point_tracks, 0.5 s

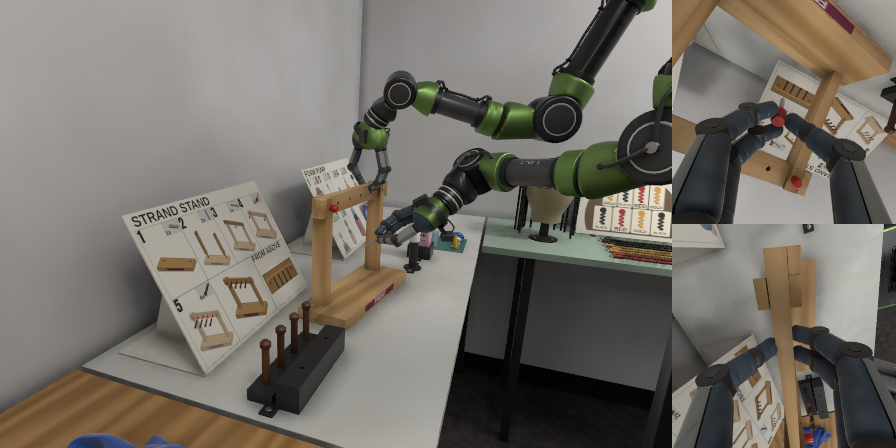R 79 -100 1075, -2 97 26, 86 15 -48, 10, tips 0 -13 144, 12 14 146, -12 14 146. L 105 27 947, -76 42 50, -21 57 -80, 3, tips 0 9 145, 12 -14 146, -12 -7 146. Base. Camera 442, 3 -97 -25
0: (369.1, 133.7, 1.044)
1: (361.6, 182.3, 1.082)
2: (372.4, 183.6, 1.068)
3: (0.000, -0.013, 0.144)
4: (0.012, 0.014, 0.146)
5: (-0.012, 0.014, 0.146)
10: (430.5, 211.5, 0.887)
11: (382.3, 238.4, 0.938)
12: (383.6, 232.3, 0.956)
13: (0.000, 0.009, 0.145)
14: (0.012, -0.014, 0.146)
15: (-0.012, -0.007, 0.146)
base: (0.000, 0.000, 0.000)

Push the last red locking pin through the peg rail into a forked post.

0: (369.1, 134.0, 1.045)
1: (363.4, 182.8, 1.081)
2: (370.6, 183.6, 1.071)
3: (0.000, 0.008, 0.133)
4: (0.012, -0.004, 0.138)
5: (-0.012, -0.004, 0.138)
10: (459.9, 206.2, 1.000)
11: (409.0, 203.0, 1.050)
12: (411.3, 196.6, 1.059)
13: (0.000, 0.002, 0.142)
14: (0.012, -0.006, 0.143)
15: (-0.012, -0.004, 0.145)
